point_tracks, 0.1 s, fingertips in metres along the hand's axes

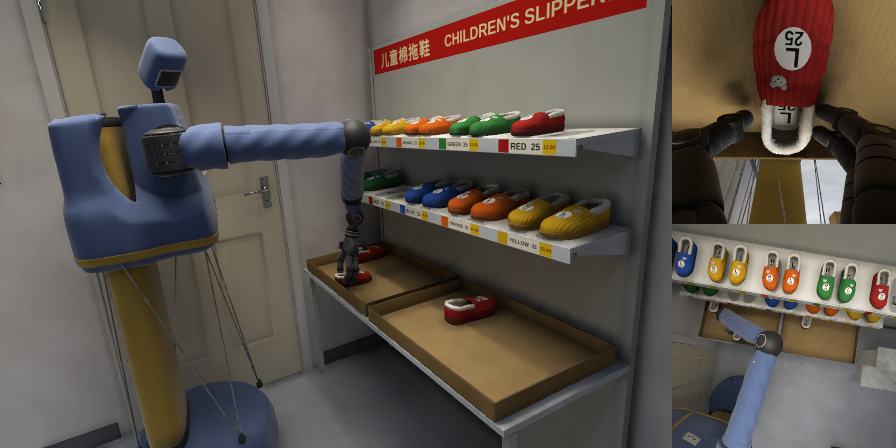R 36 228 1800, -16 98 15, 36 20 -91, 76, tips 0 -50 176, 15 49 178, -15 48 178. Base. Camera 729, -9 -96 -26
0: (347.9, 248.8, 1.781)
1: (339.2, 272.0, 1.843)
2: (347.6, 278.9, 1.756)
3 thumb: (0.000, -0.050, 0.176)
4 index: (0.015, 0.049, 0.178)
5 middle: (-0.015, 0.048, 0.178)
base: (0.000, 0.000, 0.000)

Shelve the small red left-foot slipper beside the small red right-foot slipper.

0: (347.9, 248.8, 1.782)
1: (339.5, 272.2, 1.840)
2: (347.2, 278.6, 1.760)
3 thumb: (0.000, -0.043, 0.176)
4 index: (0.015, 0.042, 0.178)
5 middle: (-0.015, 0.042, 0.178)
